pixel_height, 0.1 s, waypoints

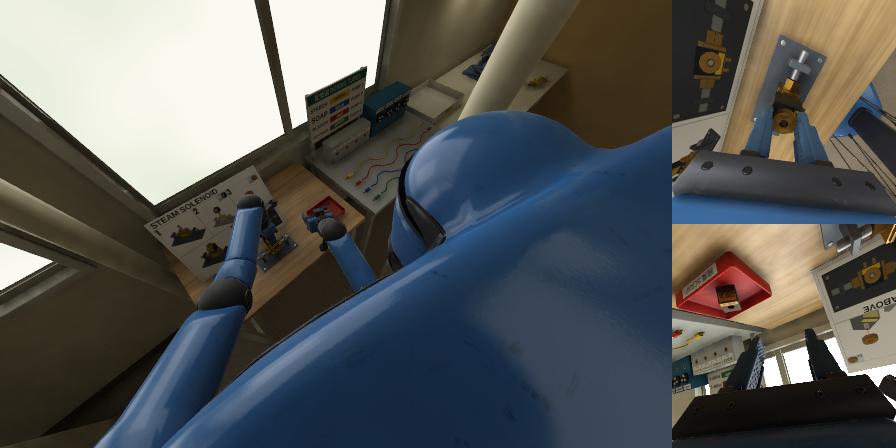R -95 742 493, -40 60 69, -90 -13 -41, 52. L -263 785 408, 0 100 0, 83 0 -56, 29. Base. Camera 906, 0 85 52, 100 0 0

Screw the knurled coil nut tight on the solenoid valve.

R311214164500500499500 L268238120499501500471 B500500500
